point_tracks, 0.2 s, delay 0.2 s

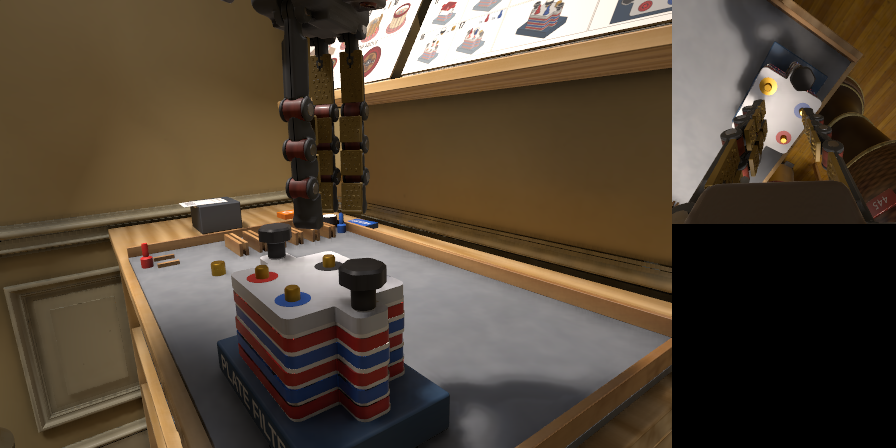R -9 -23 314, 4 97 22, -40 22 -89, 44. Camera 252, -4 -97 -23
0: (315.5, 23.9, 0.287)
1: (339.8, 186.7, 0.342)
2: (304.0, 199.7, 0.285)

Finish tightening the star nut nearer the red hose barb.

0: (297.8, 30.3, 0.310)
1: (295.0, 182.8, 0.366)
2: (319.5, 191.6, 0.308)
